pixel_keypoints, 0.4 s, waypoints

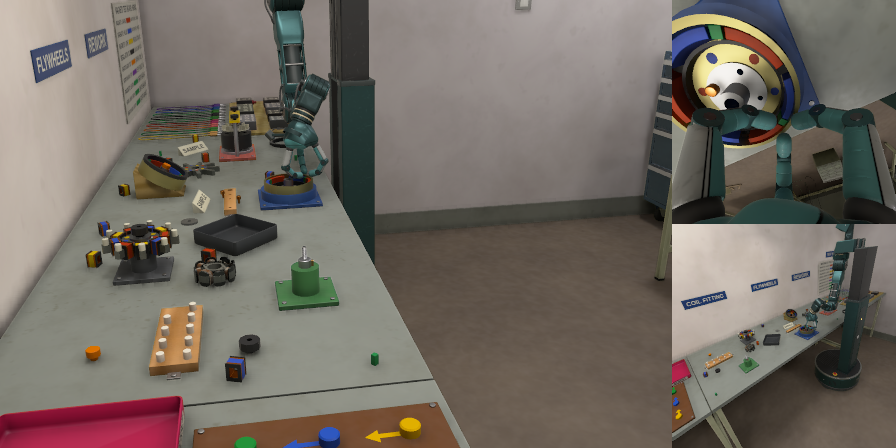R -84 -131 1793, 10 91 40, 75 -33 57, 20, tips 0 -18 136, 16 9 136, -16 9 136. Base. Camera 1321, -2 -94 -34

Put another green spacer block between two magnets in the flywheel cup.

R464364499462431498475422500t500498501i501501501m500500501 B500500500
